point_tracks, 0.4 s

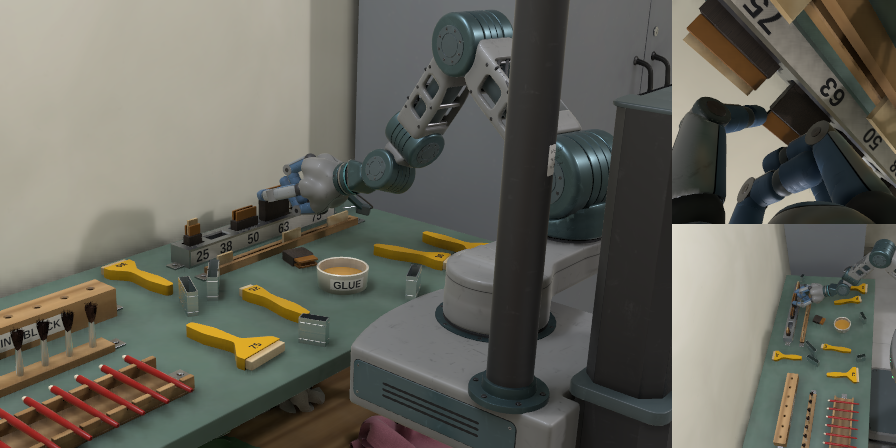R -107 -63 1798, -75 10 65, -62 24 -75, 56, tips 0 -38 157, -15 0 128, 0 36 159, 23 0 97. Base. Camera 615, 2 -95 -33
0: (325.7, 181.2, 1.719)
1: (291.3, 185.1, 1.826)
2: (264.5, 193.8, 1.770)
3: (0.000, -0.038, 0.157)
4: (-0.015, 0.000, 0.128)
5: (0.000, 0.036, 0.159)
6: (0.023, 0.000, 0.097)
base: (0.000, 0.000, 0.000)

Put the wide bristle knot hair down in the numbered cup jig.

0: (325.8, 186.3, 1.723)
1: (288.8, 190.7, 1.824)
2: (267.4, 197.8, 1.779)
3: (0.000, -0.030, 0.154)
4: (-0.018, 0.000, 0.125)
5: (0.000, 0.023, 0.155)
6: (0.024, 0.000, 0.098)
